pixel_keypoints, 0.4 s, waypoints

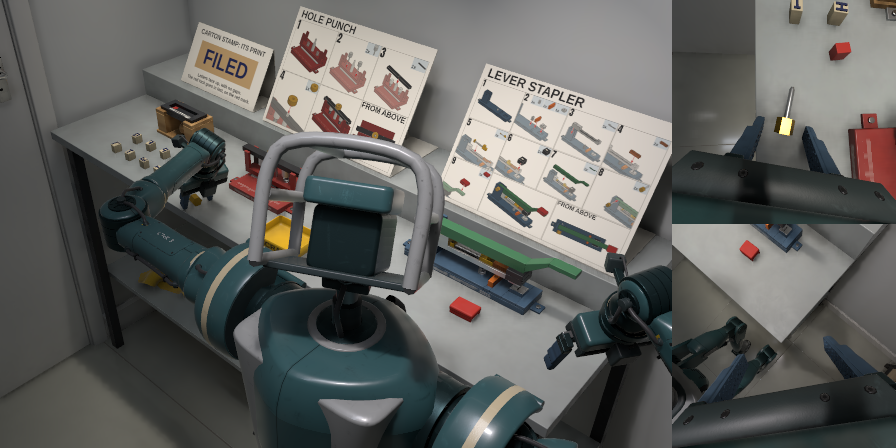R 370 192 1084, -8 50 86, 98 -13 16, 105. L -326 -58 1723, -26 51 82, 82 -33 47, 54. Base. Camera 966, 1 -82 -58

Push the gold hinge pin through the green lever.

R782646500 L367417500365459493357464507
